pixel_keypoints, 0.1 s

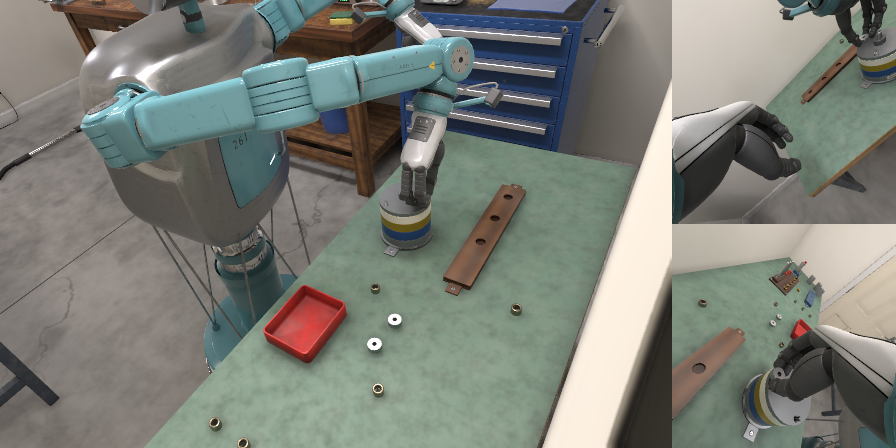R 152 -50 795, 14 75 65, -59 59 -55, 15, tips 15 32 124, 24 62 125, 6 61 125. L 188 -313 989, 14 75 65, -79 -31 53, 27, tips 15 -26 125, 23 -68 126, 6 -68 126. Base. Camera 606, -14 -75 -65

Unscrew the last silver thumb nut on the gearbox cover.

R585365500588450496585461504t501512496i499494498m500493497 L585196500575279502597284498t500500500i500500500m500500500 B500500500
